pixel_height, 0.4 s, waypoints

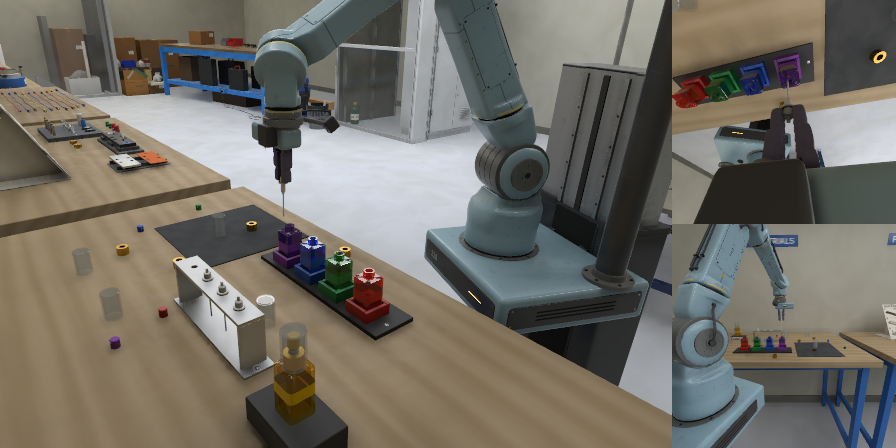R -89 257 817, 0 100 1, -63 -1 78, 9. Base. Camera 448, 1 40 92, 100 -2 0

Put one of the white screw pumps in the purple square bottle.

R290179178500500500497 B500500500
